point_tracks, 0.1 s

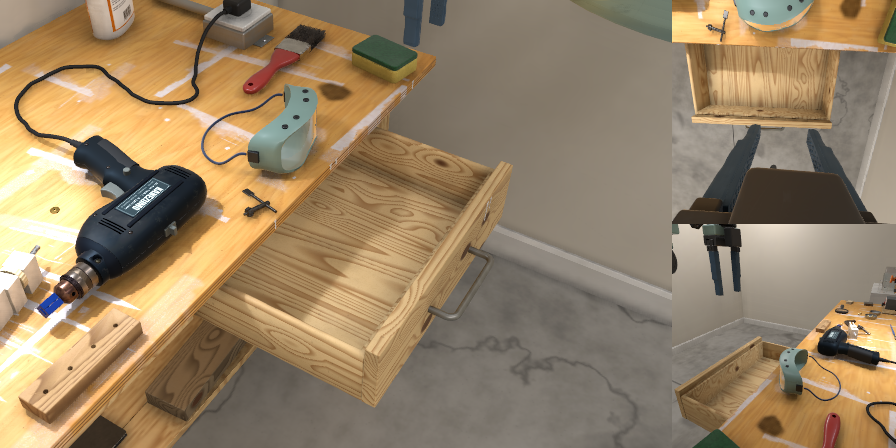R 105 -236 904, -1 74 67, 56 -55 62, 52. Camera 1522, 2 -73 -68
0: (434.2, -79.0, 0.824)
1: (409.1, 35.5, 0.882)
2: (438.5, 11.8, 0.927)

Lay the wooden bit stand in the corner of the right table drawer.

0: (409.8, -64.0, 0.819)
1: (384.2, 50.4, 0.874)
2: (420.3, 29.7, 0.916)
